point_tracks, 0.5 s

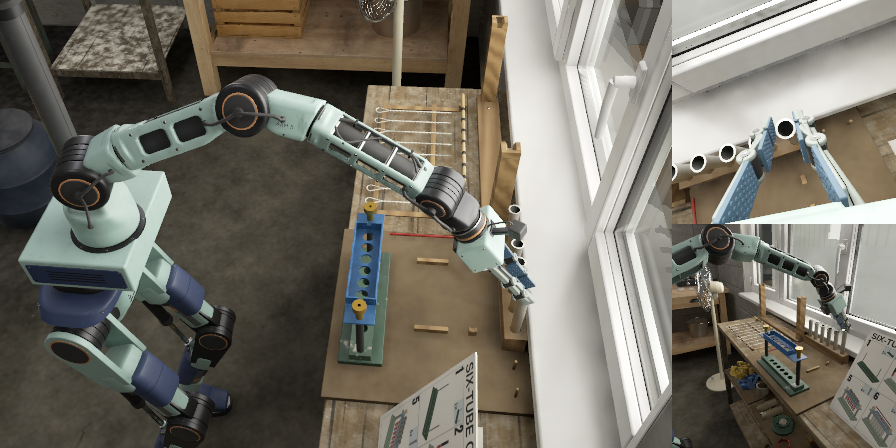R 348 118 1253, 63 60 49, -21 74 -64, 26. Base. Camera 2017, -4 -67 -74
0: (489.9, 248.9, 1.194)
1: (523.6, 277.1, 1.267)
2: (522.9, 296.9, 1.238)
base: (0.000, 0.000, 0.000)

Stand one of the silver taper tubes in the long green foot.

0: (468.4, 215.9, 1.132)
1: (504.8, 248.9, 1.204)
2: (504.1, 265.7, 1.179)
